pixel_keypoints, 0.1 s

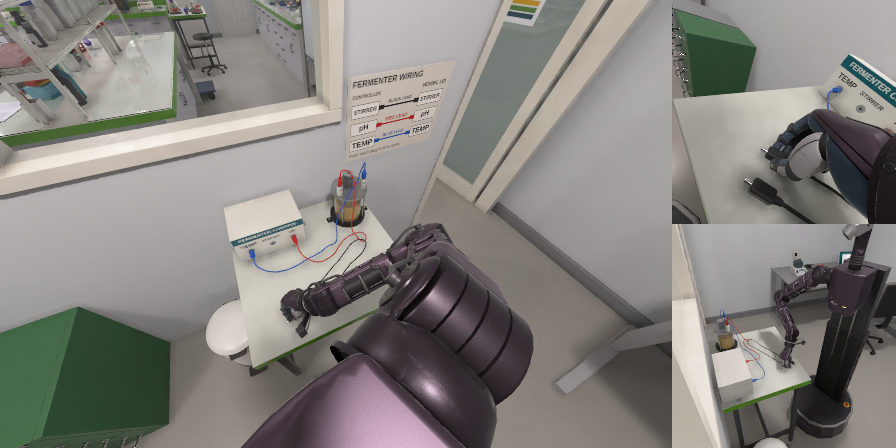R -132 272 667, -13 76 64, -81 -45 37, 9, tips 12 28 104, 20 50 106, 5 51 105, -8 33 51, -18 33 46. Base. Head -48 51. Camera 703, 0 -63 -77

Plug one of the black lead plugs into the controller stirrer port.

R455600493458637497452631492t502515494i498491497m500493497r500500498l500500498 B500500500 E501500
